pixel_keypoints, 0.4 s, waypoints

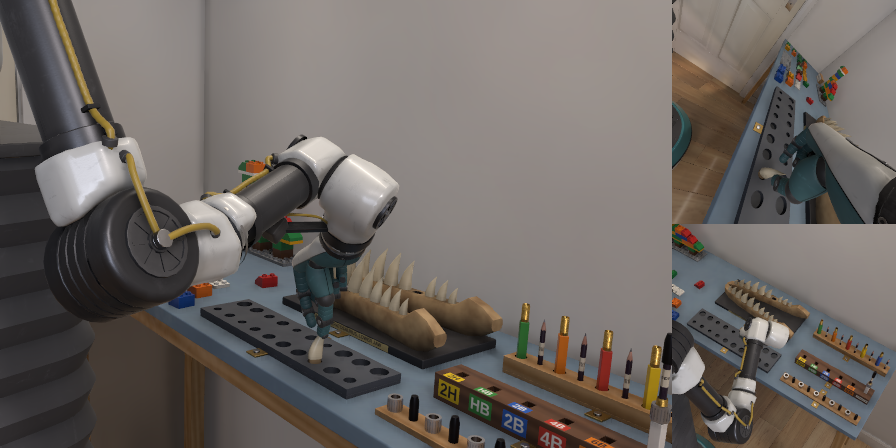R -26 131 986, 3 96 29, -44 -25 86, 10, tips 15 30 124, 15 64 126, 6 44 74, -10 40 66, -21 39 59. Base. Camera 1195, 4 -98 -20

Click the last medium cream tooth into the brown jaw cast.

R477541505484673506476662502t500499500m500500500r500500500l499500499 B500500500
